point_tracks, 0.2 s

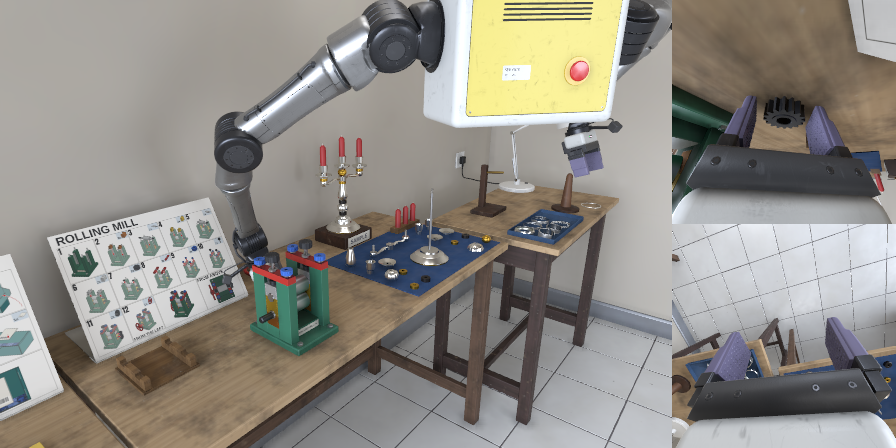R 715 -156 1341, 28 96 4, -73 24 -64, 94. L -170 195 1309, 33 89 31, -2 -32 95, 62. Base. Camera 625, -2 -95 -32
0: (576.6, 126.8, 1.336)
1: (595.0, 164.6, 1.378)
2: (579.4, 171.2, 1.304)
10: (256.9, 255.7, 1.272)
11: (275.1, 286.8, 1.348)
12: (271.9, 300.6, 1.270)
base: (0.000, 0.000, 0.000)

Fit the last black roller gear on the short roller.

0: (576.5, 126.8, 1.336)
1: (595.0, 164.6, 1.377)
2: (579.4, 171.2, 1.304)
10: (257.0, 255.8, 1.271)
11: (274.3, 290.0, 1.329)
12: (272.7, 297.1, 1.289)
